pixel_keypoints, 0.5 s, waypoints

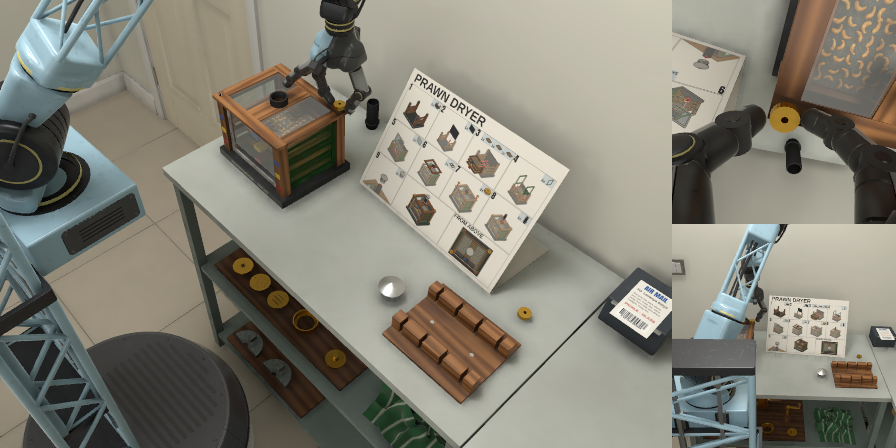R 8 -276 1410, 0 67 74, -80 -44 40, 30, tips 0 -28 176, 30 124 157, 0 25 178, -30 123 158. Camera 1066, 0 -67 -74

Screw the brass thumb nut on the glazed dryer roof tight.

R502245500507323499498307501t500504498i500501501m500494498r500501499
